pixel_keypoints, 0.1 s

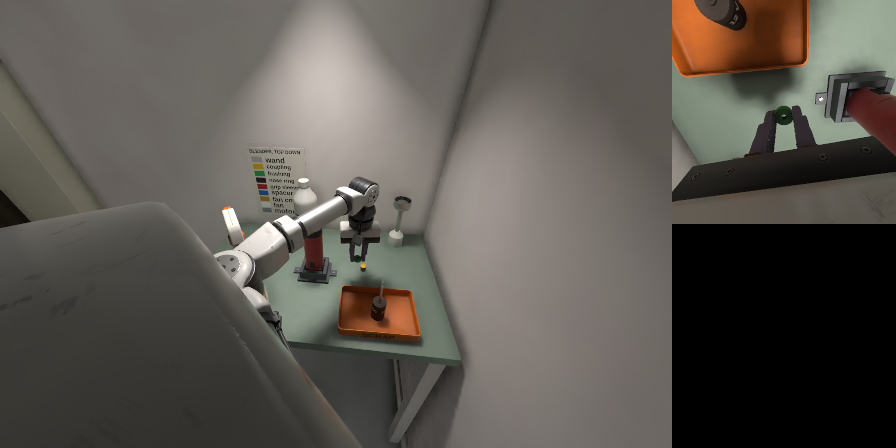R 67 102 696, -1 82 57, -100 2 -4, 23. Base. Head 46 35. Camera 1479, 0 -82 -57

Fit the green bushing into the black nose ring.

R521483469524532475514535469
